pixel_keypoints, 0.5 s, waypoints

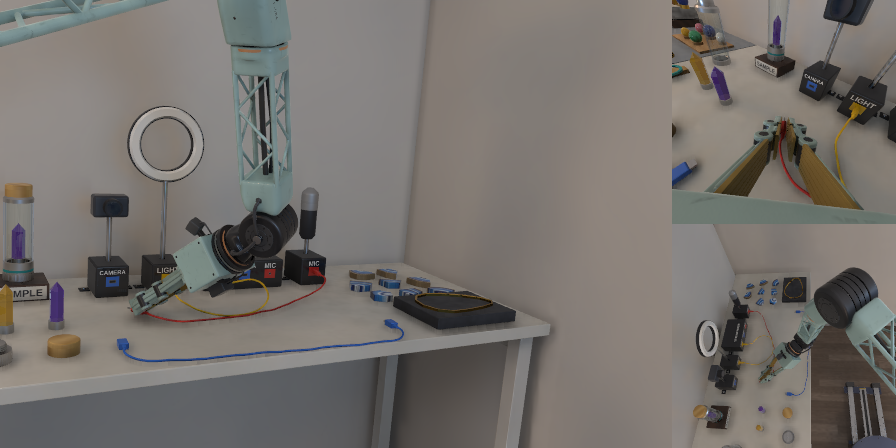R -380 156 1360, -77 44 45, 45 -11 88, 10. Base. Camera 447, 8 -98 -17

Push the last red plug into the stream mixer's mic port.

R361549499329585522337583512
